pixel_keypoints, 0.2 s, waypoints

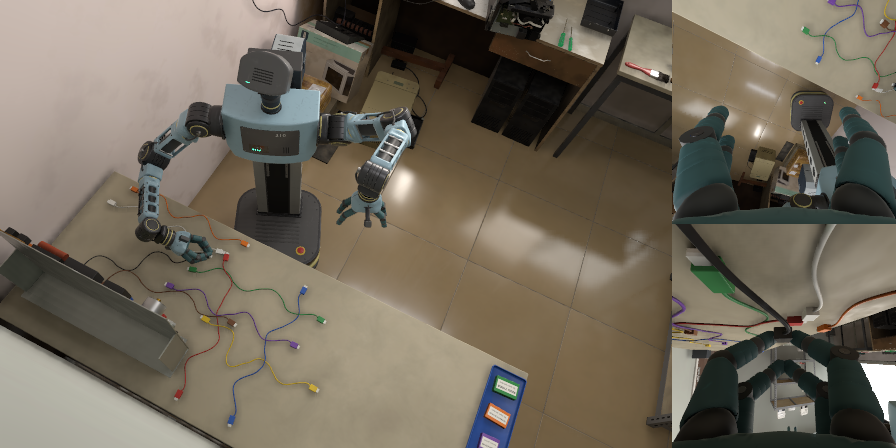R -466 105 1782, 76 39 52, 14 -88 46, 11, tips 19 -14 130, 19 13 131, -19 5 130, -19 -5 130. L 76 -20 1450, -8 45 89, -100 -6 -6, 112, tips 19 66 131, 19 -66 131, -19 -66 131, -19 66 131. Base. Camera 1730, 8 -46 -89

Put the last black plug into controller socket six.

R339522497370545498371537496t500526486i500461472m500465472r500535470 L531458500 B500500500
